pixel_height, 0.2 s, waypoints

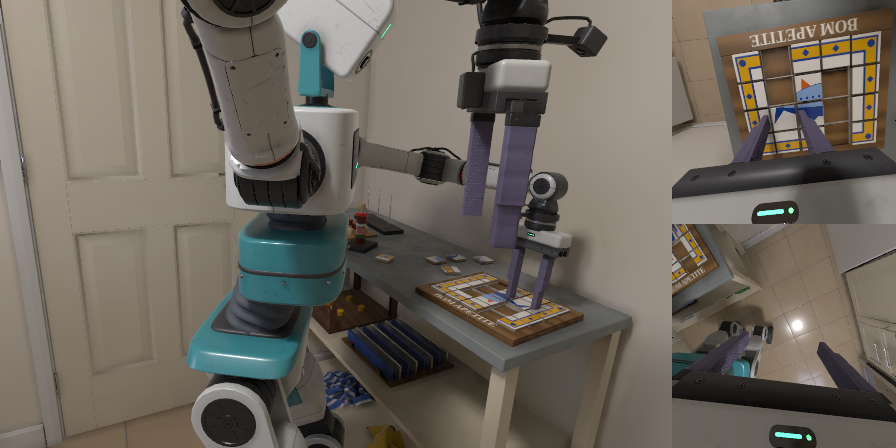R 178 114 475, 0 100 0, -9 0 -100, 128. L 445 398 892, -7 100 -4, -52 0 86, 54. Base. Camera 433, 1 26 97, 100 -4 0

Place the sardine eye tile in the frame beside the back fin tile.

R485218318 L522297036500500500500 B500500500
